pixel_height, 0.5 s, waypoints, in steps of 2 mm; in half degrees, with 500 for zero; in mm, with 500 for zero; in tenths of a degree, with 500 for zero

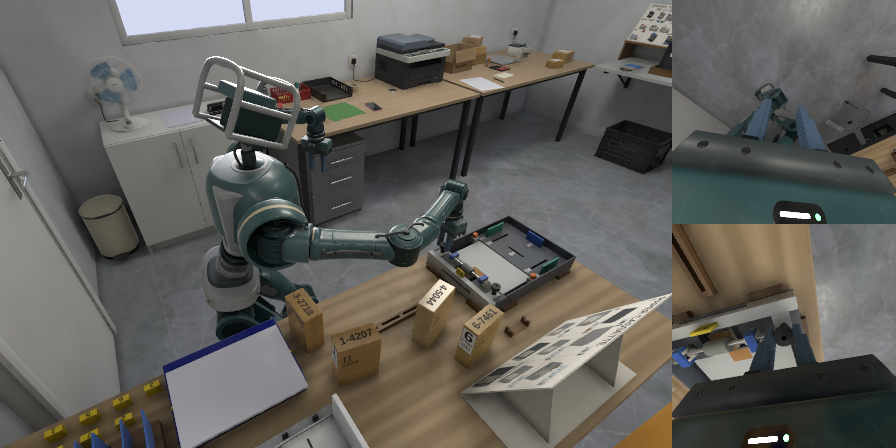R 341 806 932, 0 100 0, -48 0 88, 25. L -84 706 1288, 0 100 1, 92 0 -39, 35. Base. Camera 1673, -1 61 79, 100 2 0

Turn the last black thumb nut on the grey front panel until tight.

R443244433500637500475 L317167483500500500500 B500500500
